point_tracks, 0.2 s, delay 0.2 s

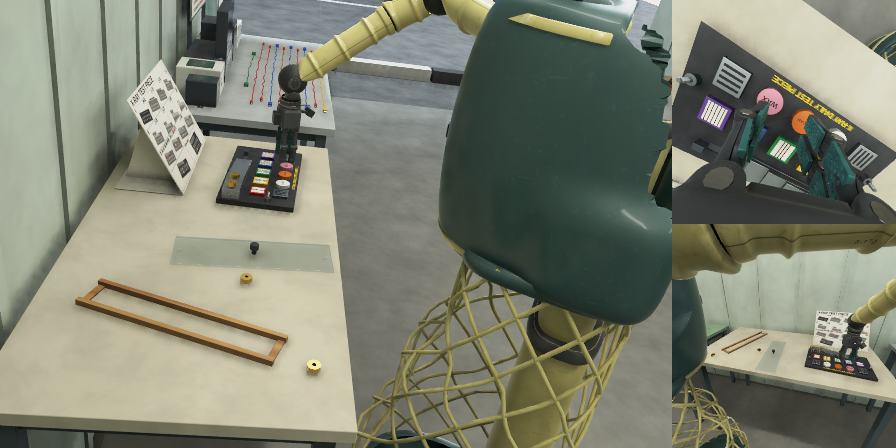R -157 -223 1916, -13 86 48, 26 50 -82, 49. Base. Camera 835, 13 -87 -48
0: (288.2, 114.5, 1.858)
1: (282.4, 146.7, 1.945)
2: (286.6, 155.7, 1.888)
base: (0.000, 0.000, 0.000)

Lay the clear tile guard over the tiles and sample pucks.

0: (282.5, 126.0, 1.768)
1: (273.8, 159.8, 1.849)
2: (284.2, 168.7, 1.803)
